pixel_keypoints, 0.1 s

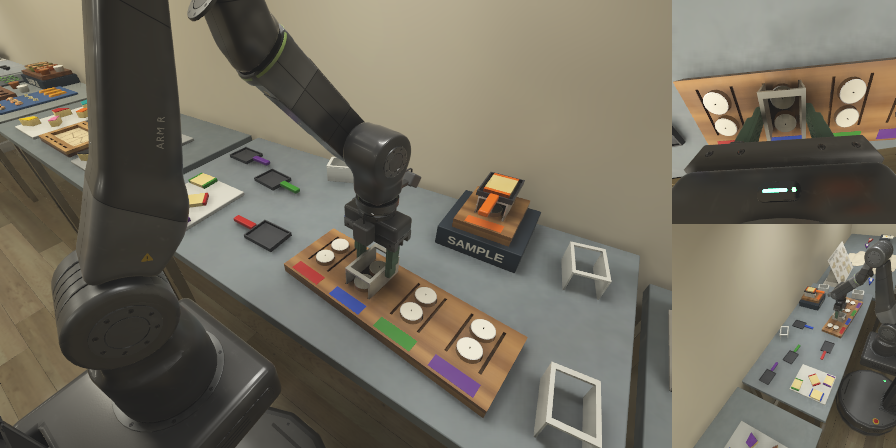R 75 71 627, 6 78 62, 72 40 -56, 59. Base. Camera 512, -5 -78 -62

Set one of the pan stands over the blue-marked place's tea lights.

R540479501520539506558572494 B500500500
